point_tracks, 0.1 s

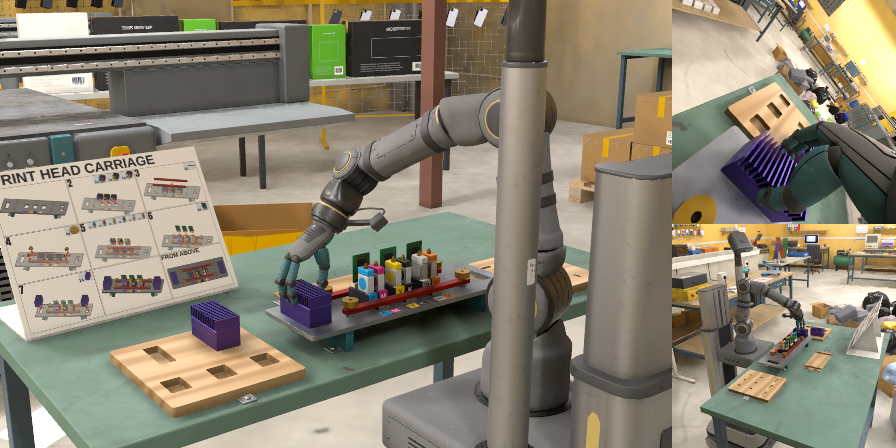R -50 113 1417, -3 96 29, -82 14 -56, 41, tips 14 12 105, 21 65 106, 6 66 106. Base. Camera 1390, -1 -97 -26
0: (305.7, 222.0, 1.382)
1: (319.7, 288.8, 1.434)
2: (288.7, 295.8, 1.400)
3: (0.014, 0.012, 0.105)
4: (0.021, 0.065, 0.106)
5: (0.006, 0.066, 0.106)
base: (0.000, 0.000, 0.000)

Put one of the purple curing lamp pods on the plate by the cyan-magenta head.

0: (305.7, 222.7, 1.383)
1: (320.2, 289.3, 1.435)
2: (288.2, 296.5, 1.401)
4: (0.021, 0.068, 0.106)
5: (0.006, 0.068, 0.106)
